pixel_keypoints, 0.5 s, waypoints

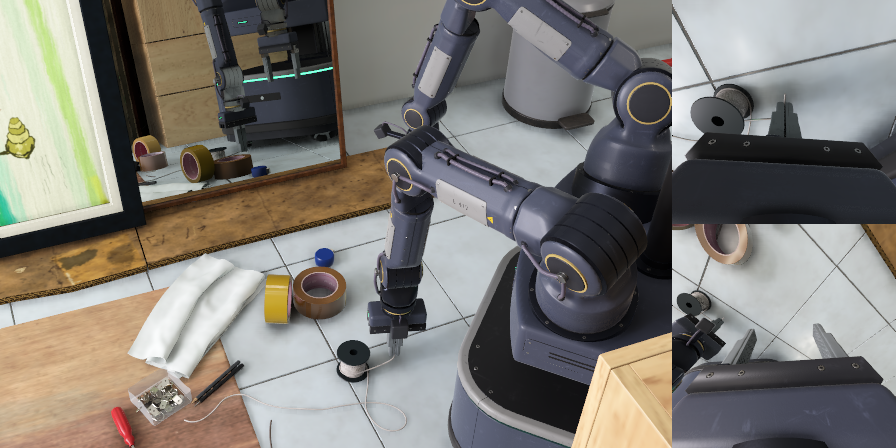R 166 -50 1900, -1 75 66, 41 -60 69, 82. L 118 254 1870, -1 75 66, 99 -6 9, 0. Camera 1465, 1 -75 -66

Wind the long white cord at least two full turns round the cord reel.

R583393500570484500587442500 L511588527514648526507648526
